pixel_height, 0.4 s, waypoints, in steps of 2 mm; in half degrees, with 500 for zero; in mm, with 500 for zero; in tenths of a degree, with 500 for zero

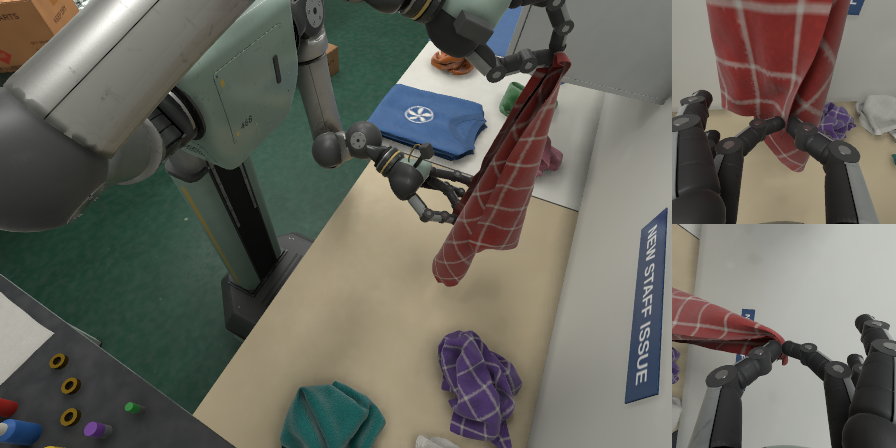R 226 217 390, 91 41 -1, 41 -91 0, 0, tips 0 -11 144, 23 78 145, 0 5 144, -23 78 145. L 205 568 427, 73 31 -61, -64 1 -77, 0, tips 0 10 144, 23 -79 145, 0 -7 145, -23 -78 145. Base. Camera 1592, -4 81 59, 100 4 0

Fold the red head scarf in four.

R546053685500500500500t500521489i500501500m500473483r500500500 L455208514505506495500t500479488i500500500m500530481r500500500 B500499500
